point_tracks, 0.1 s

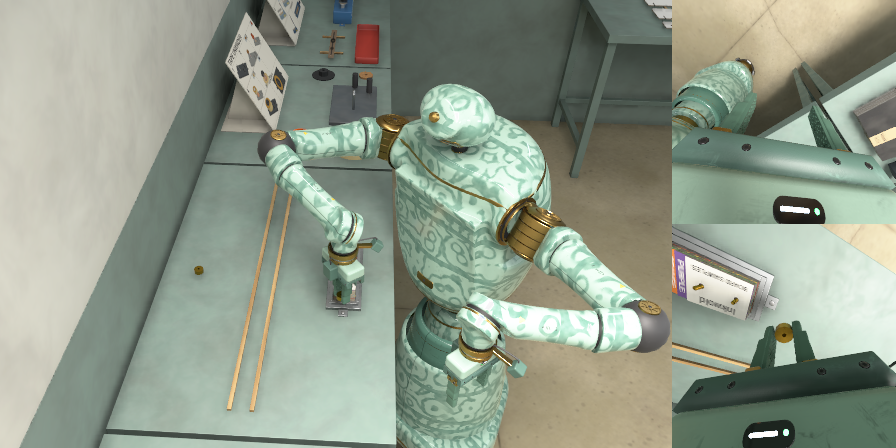R 14 169 1613, -1 78 63, 55 53 -65, 23. L 259 326 1322, -1 77 64, -80 38 -47, 73. Base. Camera 1251, 1 -77 -64
0: (342.0, 256.0, 1.538)
1: (336.0, 288.0, 1.627)
2: (346.0, 298.8, 1.599)
10: (474.8, 348.6, 1.246)
11: (449.2, 400.2, 1.300)
12: (482.9, 376.9, 1.344)
base: (0.000, 0.000, 0.000)

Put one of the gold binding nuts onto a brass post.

0: (341.3, 243.3, 1.571)
1: (337.6, 278.2, 1.652)
2: (343.5, 282.2, 1.642)
10: (474.9, 348.5, 1.246)
11: (449.3, 400.2, 1.300)
12: (482.9, 376.9, 1.344)
